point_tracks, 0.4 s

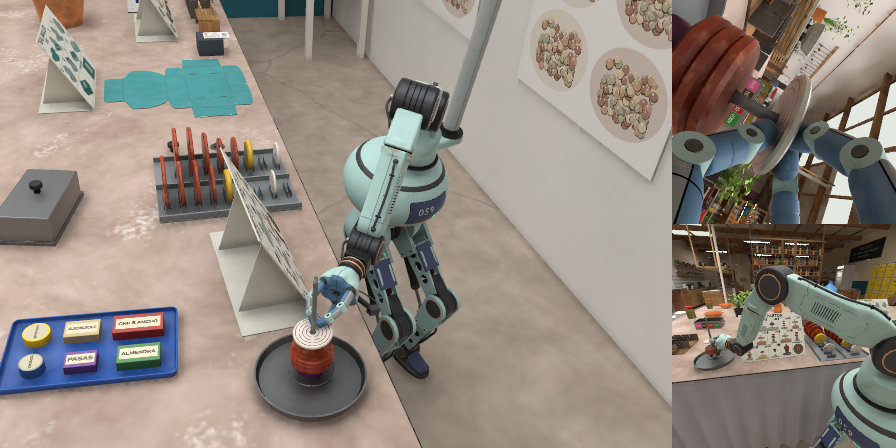R -36 201 1334, -42 59 -69, 1 -76 -66, 4, tips 0 -13 147, 6 5 146, -7 5 145. Base. Camera 1060, 6 -82 -56
0: (341.5, 282.7, 1.417)
1: (317.6, 325.0, 1.342)
2: (317.5, 317.5, 1.327)
3: (0.000, -0.013, 0.147)
4: (0.006, 0.005, 0.146)
5: (-0.007, 0.005, 0.145)
base: (0.000, 0.000, 0.000)

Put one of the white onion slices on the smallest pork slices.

0: (341.3, 285.5, 1.421)
1: (317.3, 327.7, 1.346)
2: (317.3, 321.4, 1.333)
3: (0.000, -0.004, 0.142)
4: (-0.003, -0.002, 0.140)
5: (0.000, -0.002, 0.140)
